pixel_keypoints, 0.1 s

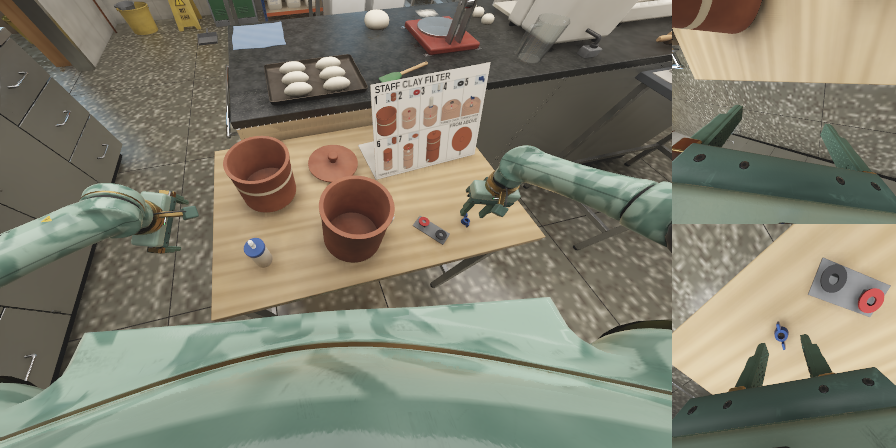R 423 -35 691, 0 49 87, -99 -12 7, 46. L -403 2 573, -17 11 98, -8 99 -12, 110. Base. Camera 649, 0 -48 -88

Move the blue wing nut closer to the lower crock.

R658447509645484507624481507 L312491500338538500347463500
